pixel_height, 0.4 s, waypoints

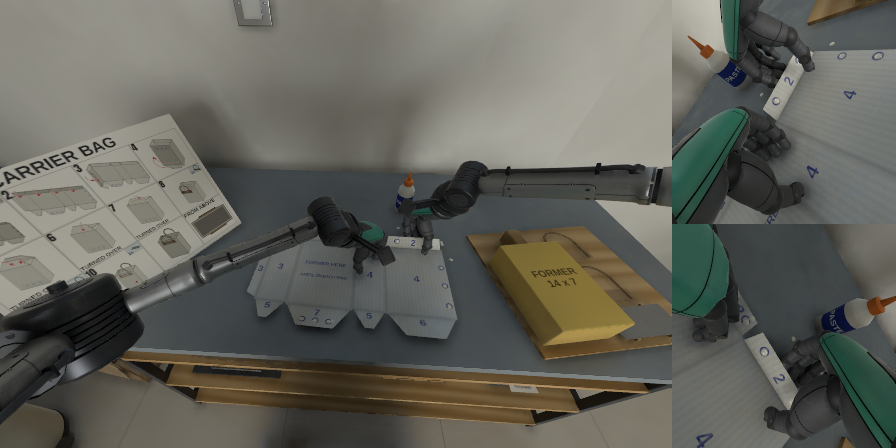R 198 466 407, 13 98 -18, -30 21 93, 41, tips 15 19 124, 21 76 126, 4 74 125, -13 75 122, -28 77 109. L 73 479 360, 2 100 -2, -66 0 -75, 39, tips 15 -20 125, 21 -74 125, 4 -73 125, -13 -75 121, -28 -77 109. Base. Head 0 34. Camera 494, 0 70 71, 100 0 0

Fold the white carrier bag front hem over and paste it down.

R418247033501500500499t500500500i500497499m500499500r500500500l500500500 L365263009499500501505t499502500i500500500m500496501r500500500l500501500 B500500500
